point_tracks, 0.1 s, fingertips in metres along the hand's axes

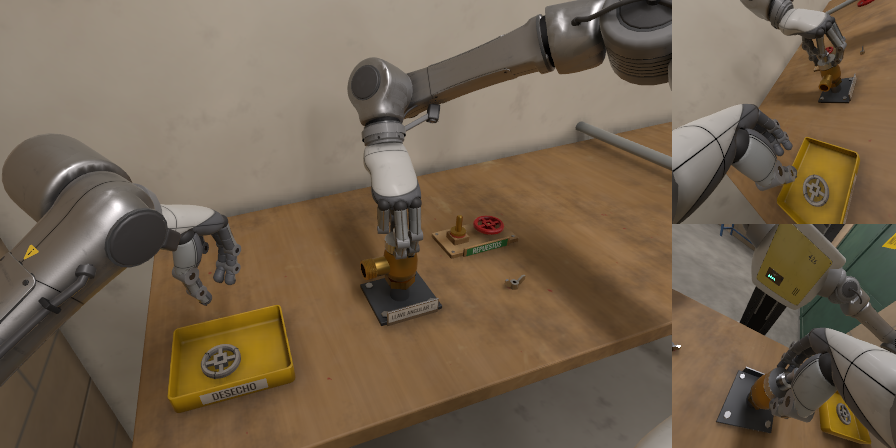R 102 23 643, 6 83 56, 8 55 -83, 42, tips 13 20 134, 25 78 135, 6 78 135, -11 45 62. L -162 80 547, 8 83 55, -37 54 -75, 25, tips 15 -30 135, 25 -71 135, 7 -71 135, -11 -43 71. Base. Camera 510, -7 -83 -55
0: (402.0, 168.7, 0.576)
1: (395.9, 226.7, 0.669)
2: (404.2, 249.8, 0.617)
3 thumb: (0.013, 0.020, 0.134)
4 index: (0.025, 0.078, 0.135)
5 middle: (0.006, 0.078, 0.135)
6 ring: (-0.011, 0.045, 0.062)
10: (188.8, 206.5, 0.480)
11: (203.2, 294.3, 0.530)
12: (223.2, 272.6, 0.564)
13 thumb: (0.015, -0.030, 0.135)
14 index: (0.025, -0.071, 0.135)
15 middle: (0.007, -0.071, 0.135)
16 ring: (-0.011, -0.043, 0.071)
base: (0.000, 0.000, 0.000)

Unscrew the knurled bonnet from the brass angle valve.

0: (400.1, 169.2, 0.576)
1: (388.6, 231.8, 0.659)
2: (409.6, 245.0, 0.626)
3 thumb: (0.013, 0.035, 0.132)
4 index: (0.025, 0.070, 0.133)
5 middle: (0.006, 0.070, 0.133)
6 ring: (-0.011, 0.046, 0.060)
10: (188.5, 206.7, 0.480)
11: (203.1, 294.5, 0.530)
12: (223.3, 272.5, 0.564)
